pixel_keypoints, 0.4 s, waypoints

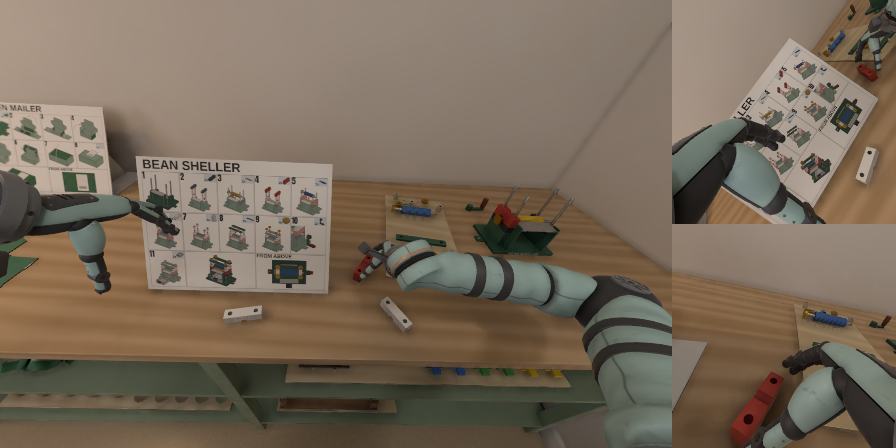R 87 97 572, -47 50 73, 49 -54 69, 81, tips 13 -11 103, 20 88 105, 5 89 105. L -263 40 303, -2 72 69, -27 66 -70, 81, tips 13 11 103, 21 -89 104, 5 -90 105. Base. Camera 475, 4 -78 -63

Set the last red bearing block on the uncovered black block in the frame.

R559531531520580529535542525t500500500i500501500m500500500 L232426499267590500334505499t500500500i500500500m500500500 B500500500
